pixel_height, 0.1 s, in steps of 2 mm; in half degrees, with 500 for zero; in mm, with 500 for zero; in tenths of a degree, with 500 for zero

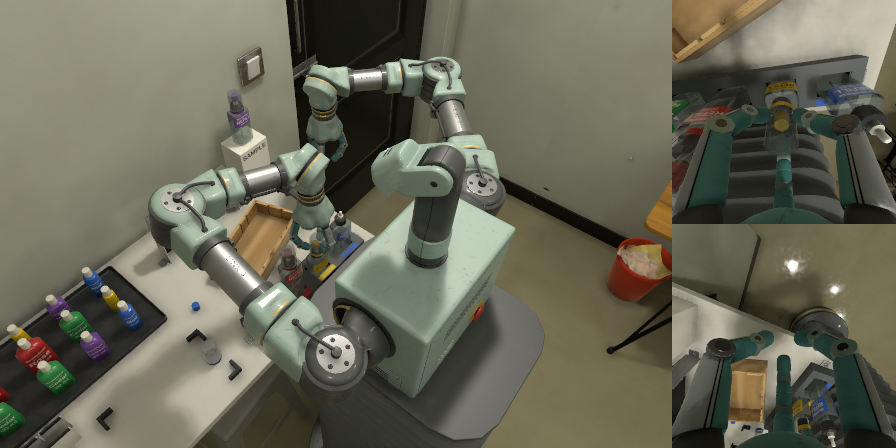R -43 927 1012, 0 100 0, 71 0 -70, 28, tips 0 -22 147, 19 11 146, -19 11 147. L -62 933 725, 4 100 -5, 30 4 95, 30, tips 0 20 145, 20 -13 145, -21 -13 146. Base. Camera 1958, -1 77 64, 100 2 0

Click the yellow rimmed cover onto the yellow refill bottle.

R325157515500500500499i500500500m499500500 L316242512500500500485t500491497i485506494m519508491 B500500500
